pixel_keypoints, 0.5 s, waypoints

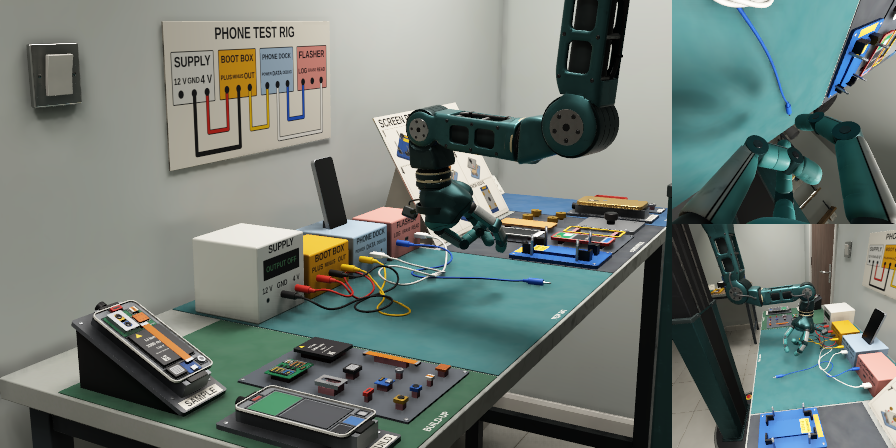R 265 40 1554, 67 65 35, 68 -73 5, 35, tips 0 29 106, 21 12 152, -21 12 153. Base. Camera 454, -1 -98 -22

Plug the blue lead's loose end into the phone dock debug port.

R638466542674554518697524504t500500500i500500500m500500500
